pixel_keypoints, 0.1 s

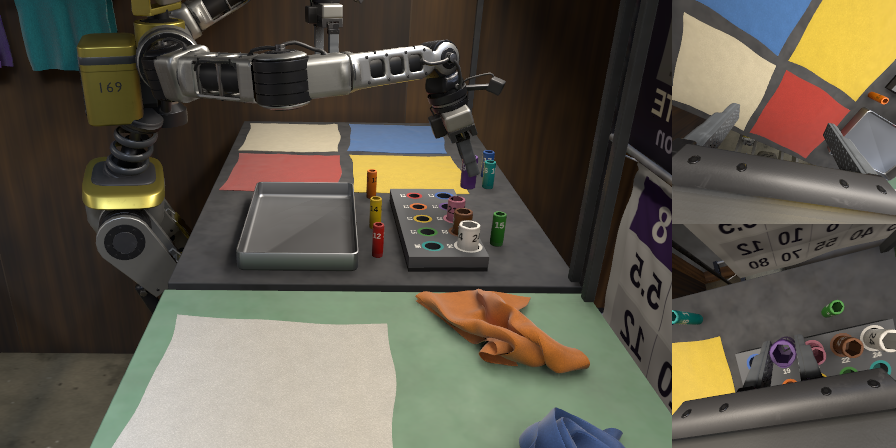R 249 -107 1170, 36 85 39, 1 42 -91, 28. L -24 -385 1461, -1 91 42, 28 41 -87, 110. Base. Camera 507, 1 -91 -42

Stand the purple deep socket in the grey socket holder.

R600329513617411509620422517 L489169500 B500500500
